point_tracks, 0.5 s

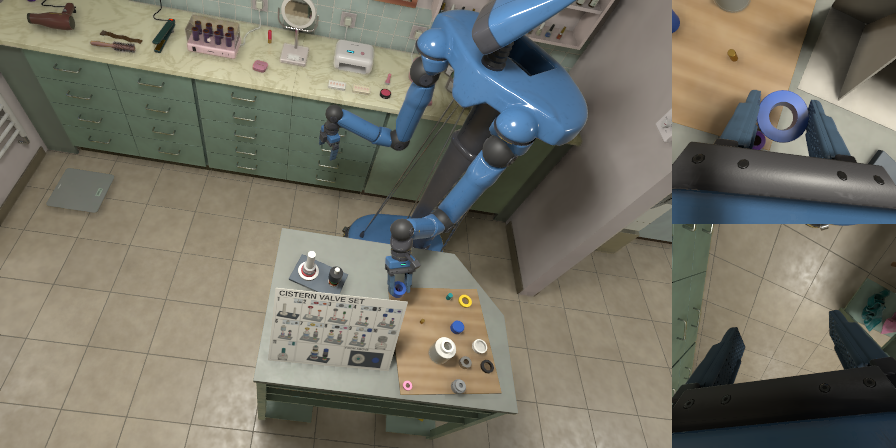R -40 -349 1973, -15 54 83, 49 77 -41, 94. L 222 229 1478, 1 94 34, -97 9 -22, 51. Base. Camera 2287, 15 -54 -83
0: (329.9, 130.3, 1.874)
1: (320.6, 140.5, 1.997)
2: (332.4, 157.3, 1.950)
10: (399.7, 257.0, 1.437)
11: (388.8, 289.3, 1.470)
12: (407.6, 286.9, 1.486)
base: (0.000, 0.000, 0.000)

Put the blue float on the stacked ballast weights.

10: (370.4, 240.0, 1.414)
11: (358.4, 272.6, 1.447)
12: (377.2, 272.0, 1.459)
